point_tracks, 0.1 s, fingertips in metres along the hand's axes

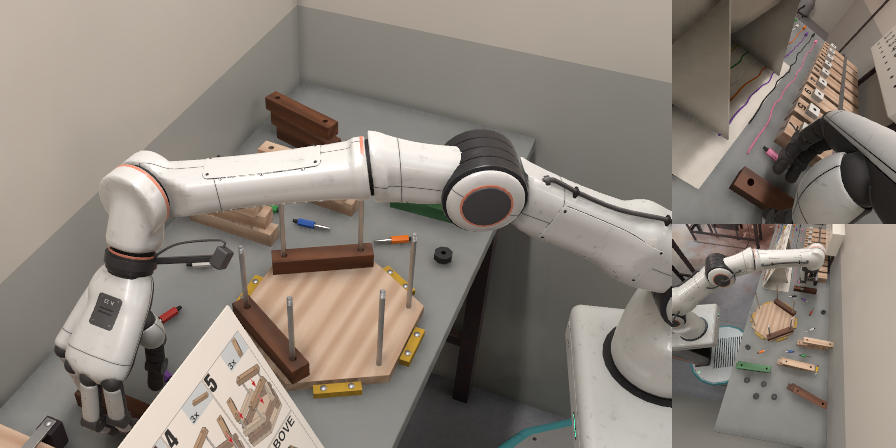R -262 234 1118, 4 69 72, -43 67 -61, 45, tips 22 33 177, 34 100 178, 9 100 178, -14 57 94, -30 55 84. Base. Camera 969, 0 -76 -65
0: (118.5, 345.7, 1.032)
1: (152.8, 379.0, 1.138)
2: (125.2, 417.7, 1.099)
3 thumb: (0.022, 0.033, 0.177)
4 index: (0.034, 0.100, 0.178)
5 middle: (0.009, 0.100, 0.178)
6 ring: (-0.014, 0.057, 0.094)
7 little: (-0.030, 0.055, 0.084)
base: (0.000, 0.000, 0.000)

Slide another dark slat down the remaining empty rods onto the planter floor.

0: (118.2, 345.4, 1.031)
1: (152.7, 378.6, 1.138)
2: (125.2, 417.3, 1.099)
4 index: (0.034, 0.099, 0.178)
6 ring: (-0.014, 0.057, 0.093)
